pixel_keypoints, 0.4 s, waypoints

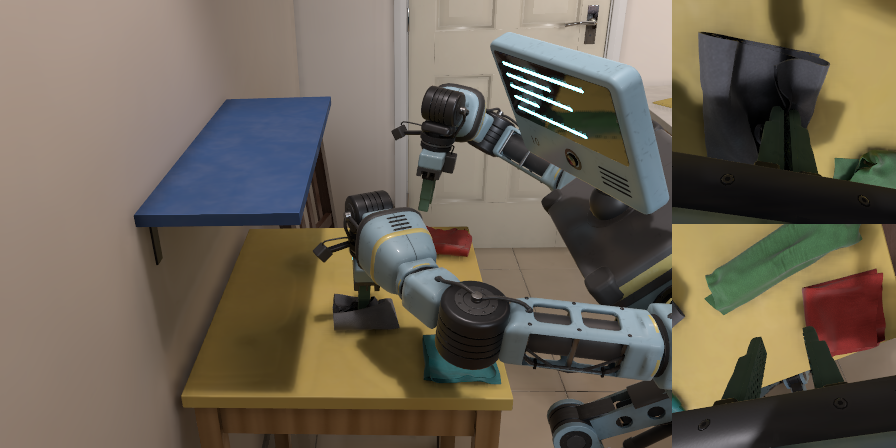R 190 -48 1389, -11 89 44, 29 -39 87, 37. L 53 150 1268, -2 82 57, -1 -57 82, 3. Base. Camera 715, -5 -90 -44

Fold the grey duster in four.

R598385500 L530523475526594477526609472 B500500500
